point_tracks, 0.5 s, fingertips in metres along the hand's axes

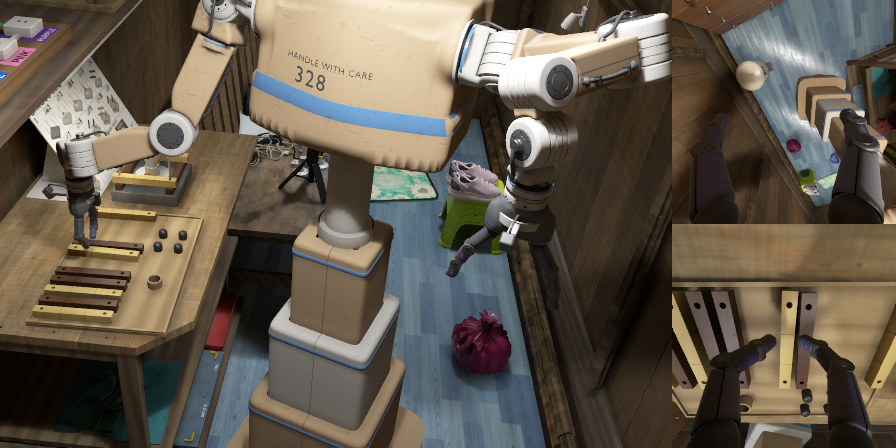R -589 35 1705, -8 81 58, 8 -57 82, 25, tips 0 -17 146, 0 25 150. L 240 87 1032, -7 81 58, -91 -29 29, 126, tips 0 75 146, 0 -74 147. Base. Camera 1113, 7 -82 -57
0: (81.1, 195.5, 1.635)
1: (84.0, 243.3, 1.686)
2: (90.9, 232.1, 1.723)
3 thumb: (0.000, -0.017, 0.146)
4 index: (0.000, 0.025, 0.150)
10: (520.3, 215.2, 0.963)
11: (453.1, 268.0, 1.054)
12: (552.5, 299.9, 1.011)
13 thumb: (0.000, 0.075, 0.146)
14 index: (0.000, -0.074, 0.147)
base: (0.000, 0.000, 0.000)

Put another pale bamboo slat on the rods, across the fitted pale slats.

0: (80.8, 192.5, 1.632)
1: (84.5, 239.6, 1.685)
2: (90.3, 230.3, 1.716)
3 thumb: (0.000, -0.018, 0.146)
4 index: (0.000, 0.017, 0.146)
10: (520.5, 215.7, 0.963)
11: (453.3, 268.4, 1.053)
12: (552.6, 300.4, 1.011)
